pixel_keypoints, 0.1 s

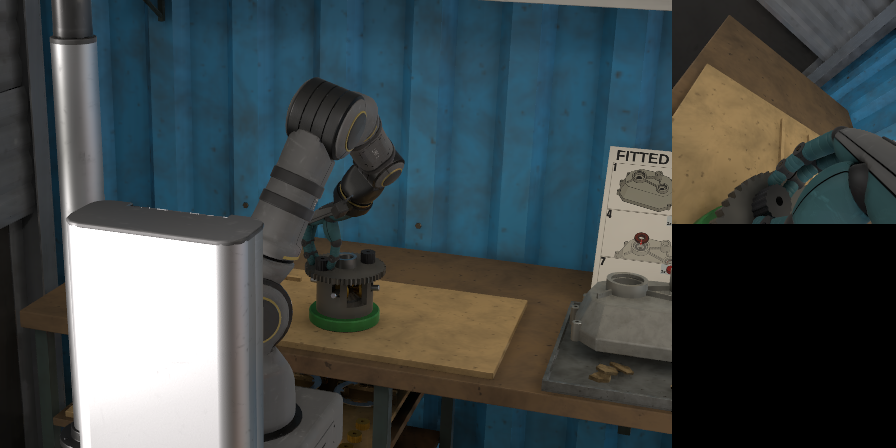R -22 61 1855, -2 95 31, -72 -23 66, 23, tips 13 21 104, 20 57 105, 5 57 106. Base. Camera 760, 2 -95 -31

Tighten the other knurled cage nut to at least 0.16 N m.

R487449500494557501477549499t501506499i500497500m500495499 B500500500
